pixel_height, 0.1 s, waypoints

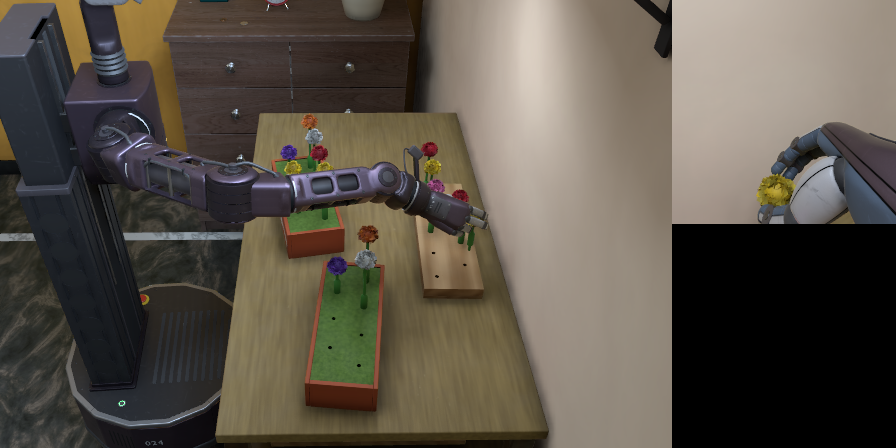R 263 806 959, 63 65 43, 66 -16 -73, 28, tips 13 18 104, 20 57 105, 5 60 105, -8 35 51, -18 34 46. Base. Camera 965, 0 65 76, 100 0 0

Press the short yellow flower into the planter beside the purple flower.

R474208178500500500486t501504499i500497499m500498500r500500500l500500500 B500501500
